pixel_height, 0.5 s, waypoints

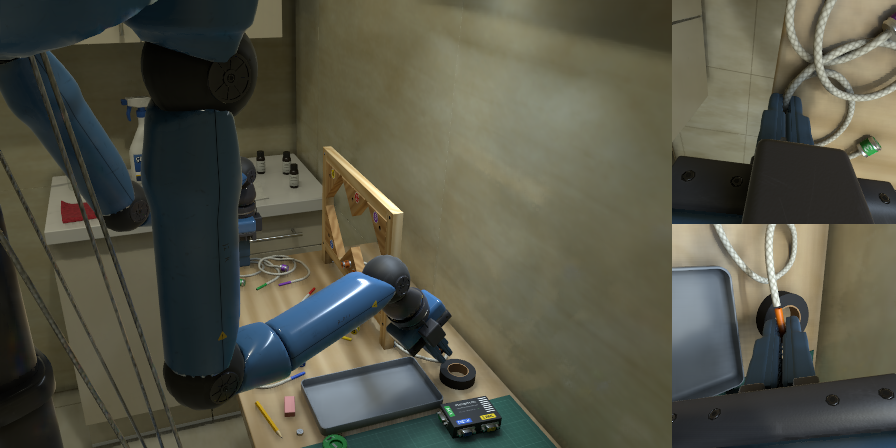R 198 668 879, 50 82 28, 69 -57 44, 7. L -208 719 1291, 0 100 0, 34 0 -94, 5. Base. Camera 731, 1 43 90, 100 -2 0

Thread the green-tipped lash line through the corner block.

R437349059501499501518 L242259012500500500495 B500500500
